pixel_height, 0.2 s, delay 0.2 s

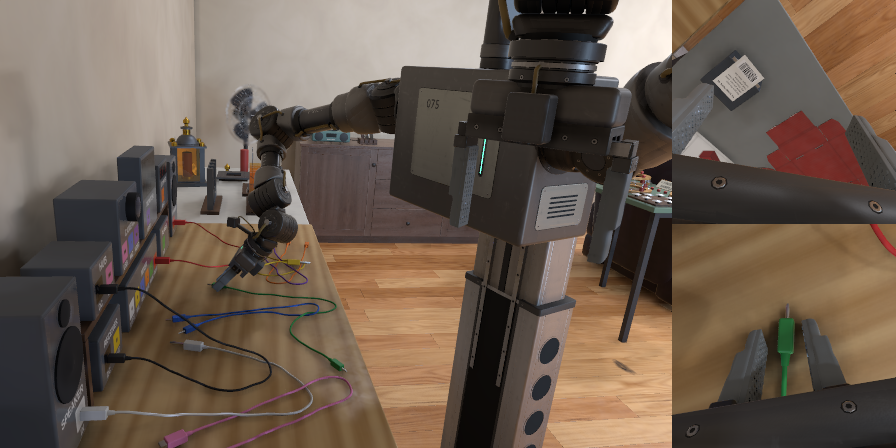R -253 517 1136, -67 75 2, 3 0 100, 31. L 171 120 412, 0 100 0, 77 0 -64, 110. Base. Camera 534, 2 29 96, 100 -6 0

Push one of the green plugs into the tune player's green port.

R219282015500500500469 L523227414 B500500500
